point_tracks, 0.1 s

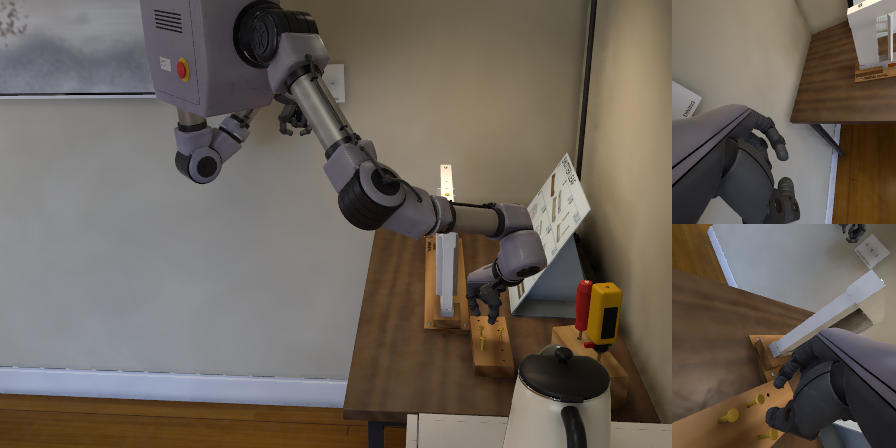R 309 186 1560, 15 84 52, -48 -40 78, 11, tips 15 28 125, 22 65 126, 5 43 74, -11 40 66, -27 38 59. L -111 -241 2068, -10 93 34, -81 13 -57, 9, tips 15 -29 108, 22 -63 109, 5 -43 74, -11 -40 66, -27 -37 60. Base. Camera 853, -3 -93 -37
0: (481.8, 265.4, 1.498)
1: (489.3, 316.3, 1.548)
2: (479.6, 308.9, 1.572)
3: (0.015, 0.028, 0.125)
4: (0.022, 0.065, 0.126)
5: (0.005, 0.043, 0.074)
6: (-0.011, 0.040, 0.066)
7: (-0.027, 0.038, 0.059)
10: (297.9, 91.7, 2.026)
11: (290.0, 135.5, 2.059)
12: (298.8, 134.9, 2.076)
13: (0.015, -0.029, 0.108)
14: (0.022, -0.063, 0.109)
15: (0.005, -0.043, 0.074)
16: (-0.011, -0.040, 0.066)
17: (-0.027, -0.037, 0.060)
base: (0.000, 0.000, 0.000)

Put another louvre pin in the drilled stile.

0: (480.9, 267.5, 1.497)
1: (489.0, 318.3, 1.546)
2: (479.2, 310.9, 1.571)
4: (0.022, 0.066, 0.126)
10: (297.9, 91.7, 2.026)
11: (290.0, 135.5, 2.059)
12: (298.9, 134.9, 2.076)
15: (0.005, -0.043, 0.073)
16: (-0.011, -0.040, 0.065)
17: (-0.027, -0.037, 0.059)
